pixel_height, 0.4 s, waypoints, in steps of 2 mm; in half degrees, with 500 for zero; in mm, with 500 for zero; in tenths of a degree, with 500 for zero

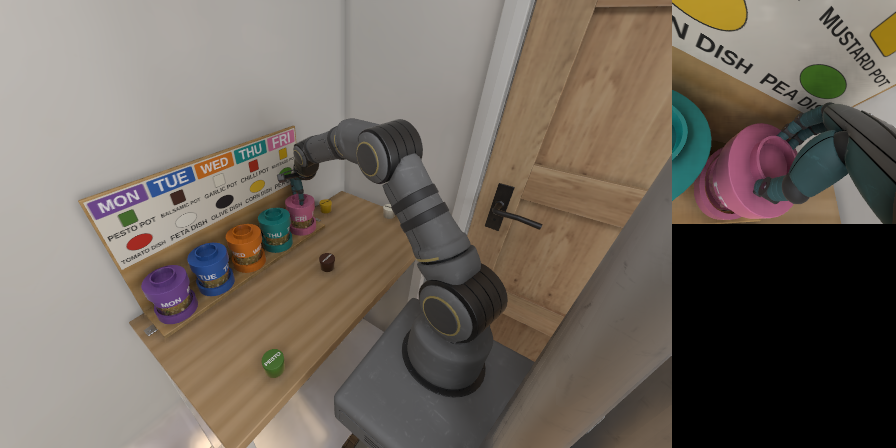R -123 479 822, -1 100 0, -35 -1 94, 44, tips 13 10 104, 19 67 105, 3 67 105. Base. Camera 1486, -1 58 82, 100 2 0

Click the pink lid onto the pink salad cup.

R299200497500499500484t501525495i499485497m500491498 B500500500
